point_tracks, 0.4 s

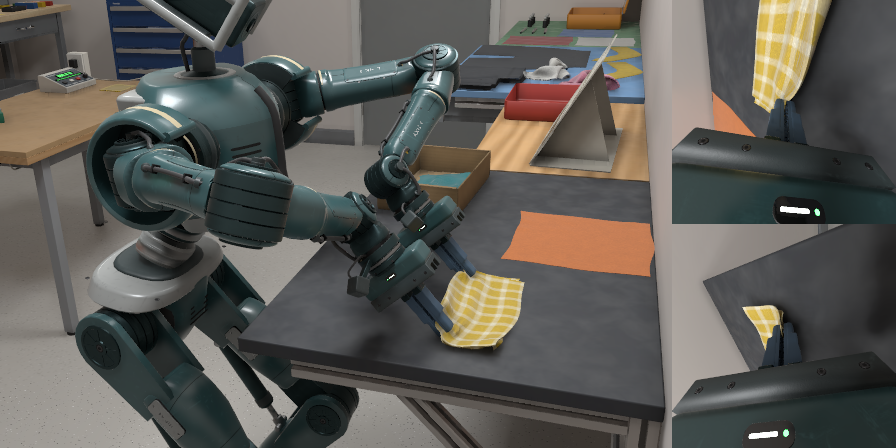R 156 149 1108, 65 76 5, -68 55 48, 3. L 220 79 1272, 65 76 4, -68 55 48, 3. Base. Camera 1358, -4 -93 -37
0: (388.5, 262.5, 1.103)
1: (446.6, 320.3, 1.103)
2: (435.0, 327.9, 1.114)
10: (419.6, 215.9, 1.267)
11: (459.8, 273.5, 1.277)
12: (470.3, 266.3, 1.266)
base: (0.000, 0.000, 0.000)

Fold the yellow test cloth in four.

0: (386.6, 262.8, 1.104)
1: (445.0, 320.4, 1.104)
2: (432.8, 328.3, 1.116)
10: (418.1, 216.5, 1.268)
11: (457.9, 274.3, 1.279)
12: (469.0, 266.7, 1.267)
